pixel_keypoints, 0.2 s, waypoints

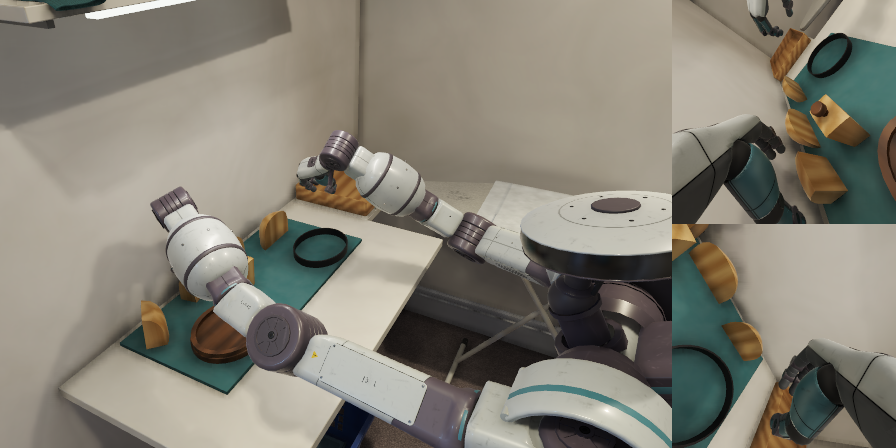R -42 -113 1576, 27 40 88, -89 -23 38, 40, tips 22 28 153, 30 88 155, 6 88 155. L -398 81 1376, -39 72 57, -29 49 -82, 94, tips 22 -1 153, 30 -115 154, 6 -115 154. Base. Camera 936, -1 -86 -52

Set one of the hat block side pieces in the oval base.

R473416500495447499476440501t500500500i500500500m500500500 L364500505341563509363531503t500500500m500499500 B500500500
